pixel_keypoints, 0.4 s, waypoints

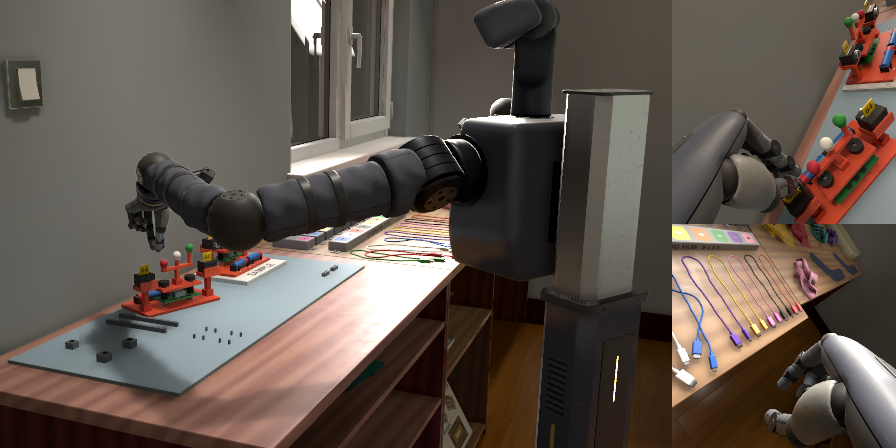R 425 -115 2198, 7 97 22, -2 -22 98, 13, tips 15 27 124, 15 66 126, 7 44 74, -10 40 66, -22 39 60. L -366 40 1660, -3 92 40, 42 38 -83, 0, tips 14 -40 124, 23 -48 125, 6 -49 124, -10 -41 62, -22 -40 56. Base. Camera 551, 2 -98 -21

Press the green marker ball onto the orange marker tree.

R652370500655436502652434498t500500500i500500500m500500500r500500500l500500500 L333441533337522532335517532t501495500i500500500m501501500r500499500l501500500 B500500542
